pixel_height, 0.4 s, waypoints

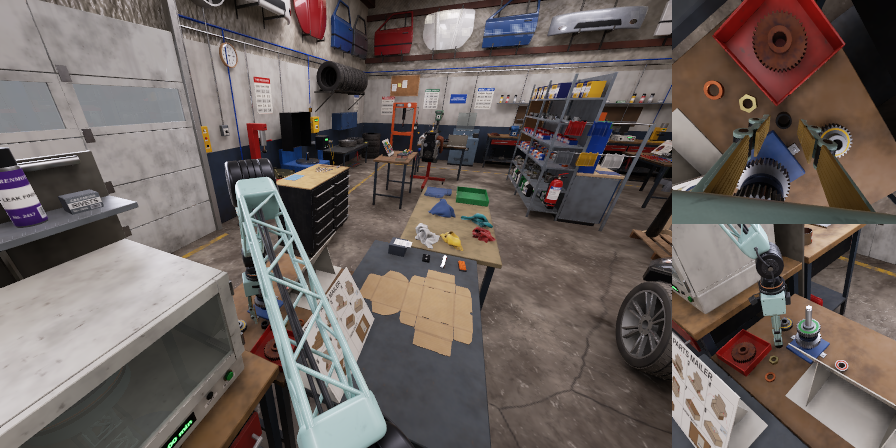R -347 919 906, 0 100 -1, -93 0 -37, 56. Camera 989, 0 43 90, 100 0 0

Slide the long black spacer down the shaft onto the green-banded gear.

R264321028501500500500
